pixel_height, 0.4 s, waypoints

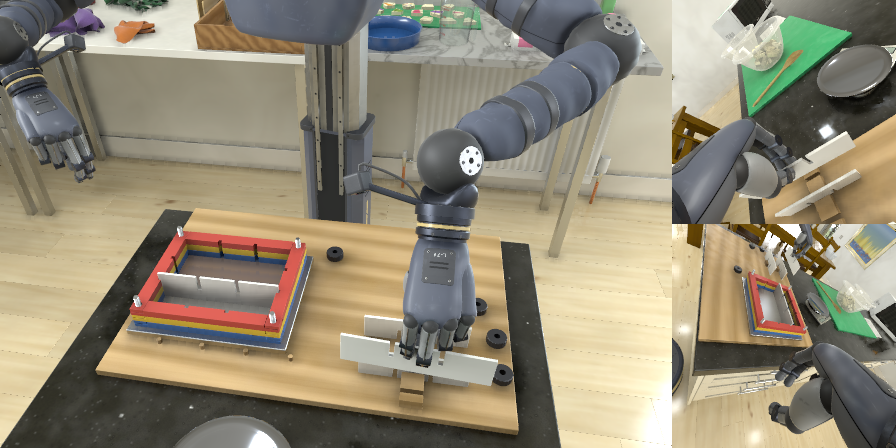R -442 490 776, 0 100 0, 68 -1 -73, 28, tips 14 25 124, 24 68 126, 7 68 125, -10 40 66, -22 39 59. L 88 519 416, -1 100 0, 17 0 99, 0, tips 15 -40 124, 24 -53 125, 6 -54 125, -9 -40 60, -21 -40 54. Base. Camera 635, -1 62 78, 100 2 0

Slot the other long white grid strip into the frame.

R076167145500500500501t500499500i500500500m500500500r500500500l500500500 L416344120500500500500t503480491i497512496m499509495r499499497l500500498 B500500500
